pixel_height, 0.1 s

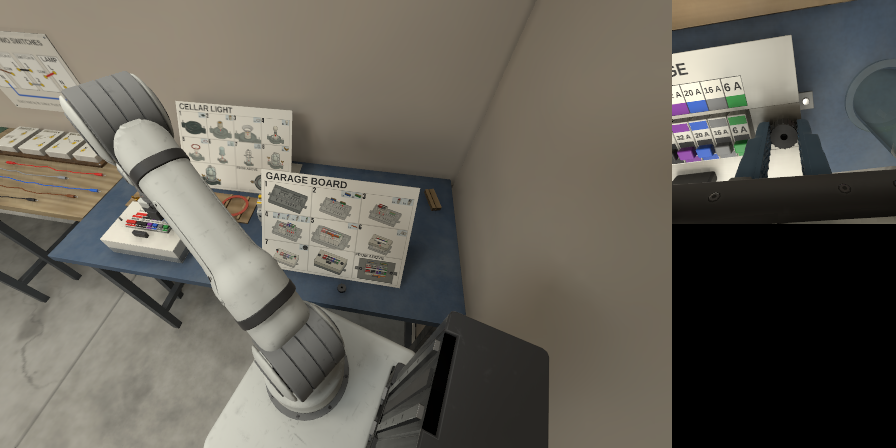R -482 672 529, 0 100 0, 97 0 -23, 24. Base. Head -64 51. Camera 760, 0 78 62, 100 0 0

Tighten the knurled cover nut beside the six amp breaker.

R178225087500559500495 B500500500 E500500
